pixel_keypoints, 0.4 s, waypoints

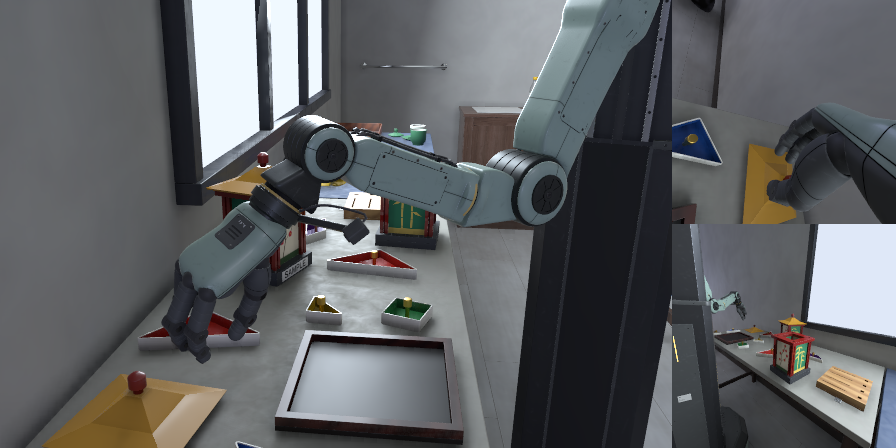R -145 138 745, -22 84 50, -71 21 -67, 36, tips 19 28 149, 31 83 150, 8 84 150, -13 48 80. Base. Camera 515, 0 -95 -30

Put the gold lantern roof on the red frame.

R312601568318688567282709574t500500500i500500500r499500500 B500500500
